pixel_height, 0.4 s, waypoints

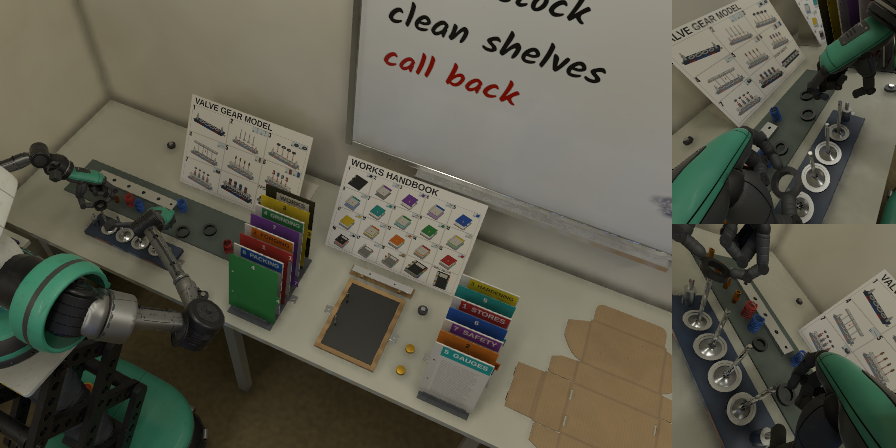R -474 1473 1045, -1 100 1, -8 -1 100, 27, tips 16 18 107, 16 76 108, 7 44 74, -10 40 66, -22 39 60. L -651 1441 1122, 11 94 -34, -88 -7 -48, 19, tips 17 -23 107, 17 -69 108, 7 -45 63, -10 -43 56, -22 -42 51. Base. Camera 1576, 2 80 60, 100 -3 0

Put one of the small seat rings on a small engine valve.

R158233102500500500501t500500500i500500500m500500500r500500500l500500500 L106222052500500500496t500499499i501504498m500501504r500501503l501501502 B500500500
